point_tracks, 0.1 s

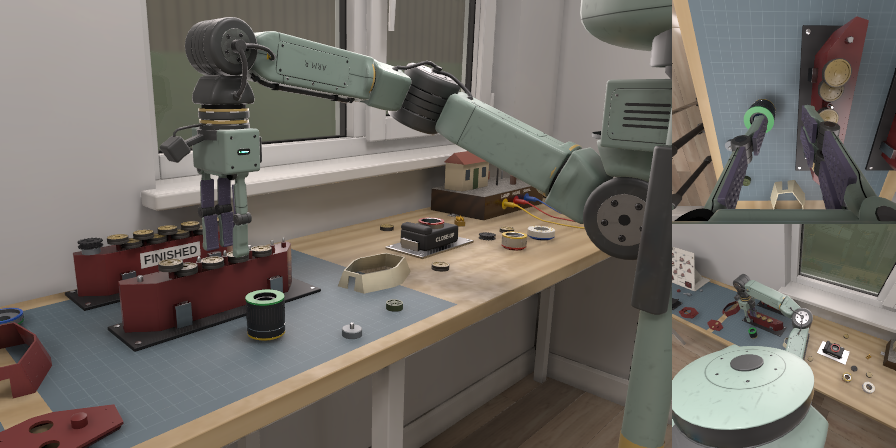R -144 20 750, -1 97 24, -68 -18 71, 41. Base. Camera 1113, 0 -97 -24
0: (224.6, 148.2, 0.721)
1: (241.0, 242.2, 0.728)
2: (216.5, 233.1, 0.771)
base: (0.000, 0.000, 0.000)

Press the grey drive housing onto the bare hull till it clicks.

0: (264.5, 148.4, 0.716)
1: (281.3, 242.9, 0.723)
2: (254.5, 234.1, 0.766)
